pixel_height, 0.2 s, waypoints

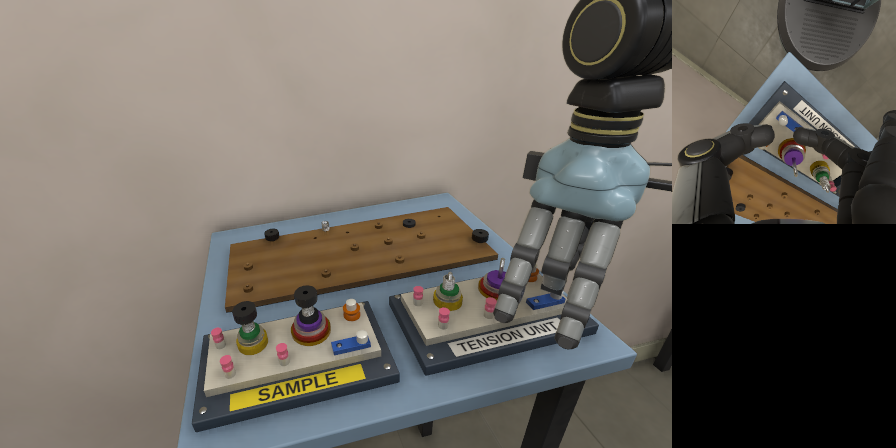R 262 312 372, -3 100 -3, -64 -4 -77, 22, tips 0 -24 158, 30 125 157, 0 22 160, -30 123 158. Base. Camera 382, -4 50 87, 100 8 0

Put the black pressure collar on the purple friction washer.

R548243106500519500503t500499500i500499500m500501500r500501499
